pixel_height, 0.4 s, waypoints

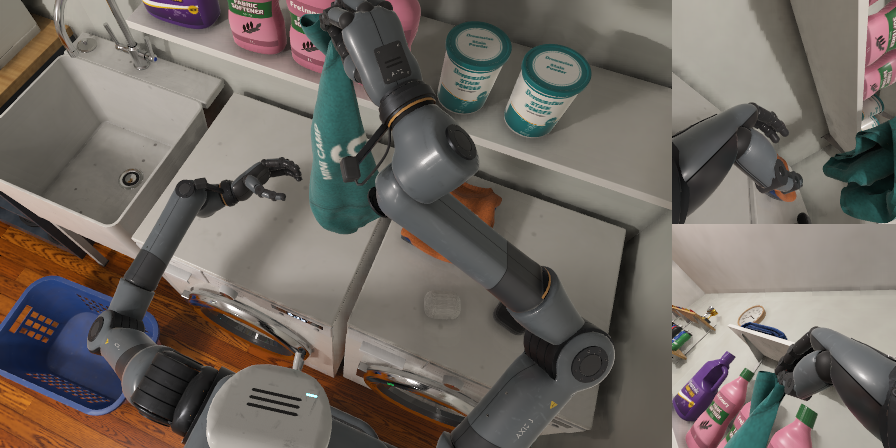R -2 408 482, -41 42 81, -19 -91 38, 0, tips 17 48 119, 24 54 123, 6 57 125, -13 51 121. L -115 924 580, 90 -17 -39, -40 1 -92, 60, tips 17 -9 124, 27 -85 125, 6 -85 124, -16 -85 121. Base. Camera 1138, 0 89 45, 100 0 0

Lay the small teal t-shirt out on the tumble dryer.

R334029730t504522487i499483492m500489494r500501500 L352198226490500475499t501500500i500500500m500500500r500500500 B500500500
